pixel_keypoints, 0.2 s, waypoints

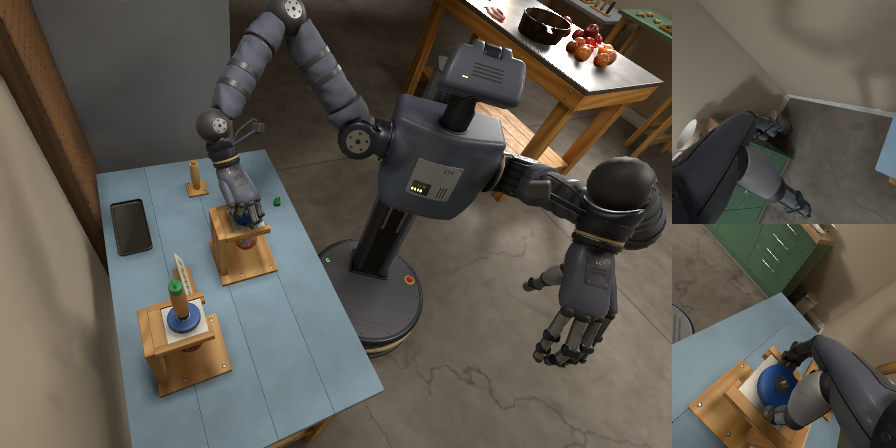R -220 -25 917, -19 62 76, 64 67 -38, 53, tips 16 9 124, 24 78 125, 6 77 125, -10 42 56, -22 42 51. L 305 144 569, -19 62 76, 16 -74 65, 96, tips 15 12 123, 21 -106 124, 4 -106 125, -13 -107 122, -28 -104 102. Base. Camera 915, 19 -62 -76

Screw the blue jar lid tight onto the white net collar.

R409431501407470503412497499t500521497i499488498m500489498r500500500l500500500 L752579500691591500705695500 B500500500
